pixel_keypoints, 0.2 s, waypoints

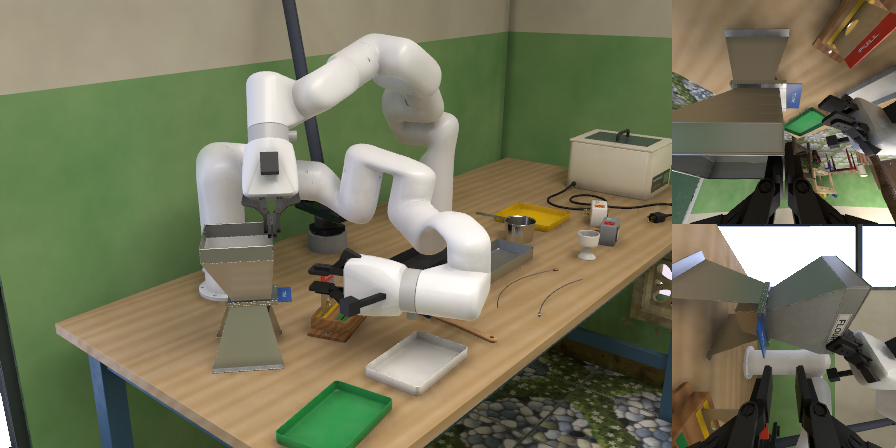R -22 99 1271, -94 -10 34, -2 -94 -33, 24. L -115 -1 1270, 6 98 -19, 100 -4 9, 2. Camera 651, -2 -94 -33

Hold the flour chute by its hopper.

R550595501 L433402500439498500430498501
